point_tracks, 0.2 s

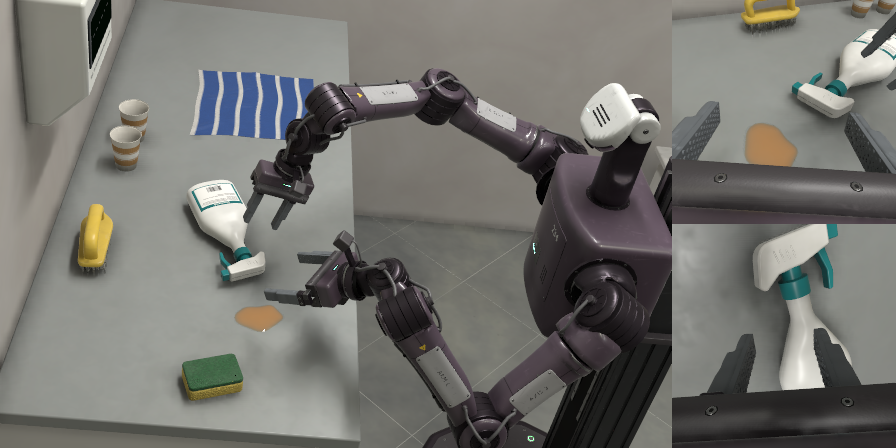R -146 -10 1845, -45 74 50, -87 -22 -45, 51. L -85 93 1683, -85 -3 52, 46 -51 73, 110. Camera 1249, 13 -77 -62
0: (286.9, 171.4, 1.785)
1: (277.2, 222.1, 1.860)
2: (245.0, 214.0, 1.829)
10: (344.9, 278.7, 1.621)
11: (304.9, 255.3, 1.730)
12: (269.4, 295.2, 1.636)

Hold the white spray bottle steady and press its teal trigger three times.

0: (284.1, 172.7, 1.786)
1: (273.0, 222.9, 1.860)
2: (244.1, 216.2, 1.831)
